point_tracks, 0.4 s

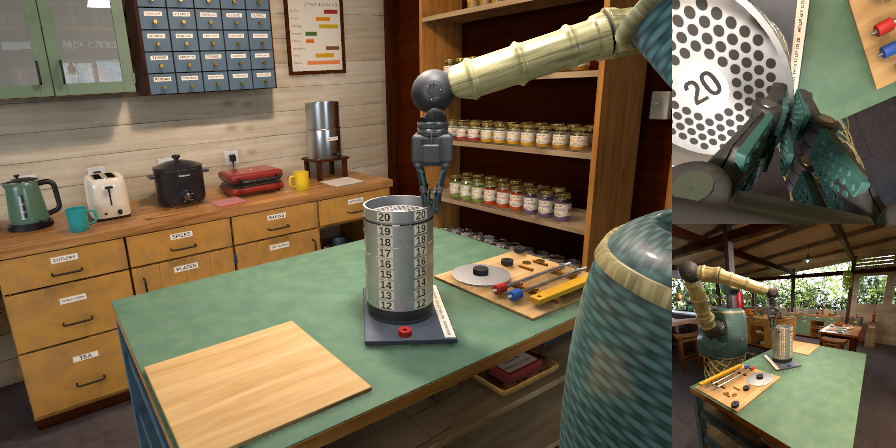R 205 -45 1064, 4 96 27, 97 3 -24, 6. Camera 529, -6 -96 -27
0: (431.4, 145.8, 1.031)
1: (424.4, 201.9, 1.067)
2: (436.8, 202.2, 1.061)

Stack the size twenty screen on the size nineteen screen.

0: (431.4, 149.8, 1.033)
1: (425.5, 205.6, 1.069)
2: (435.1, 205.8, 1.064)
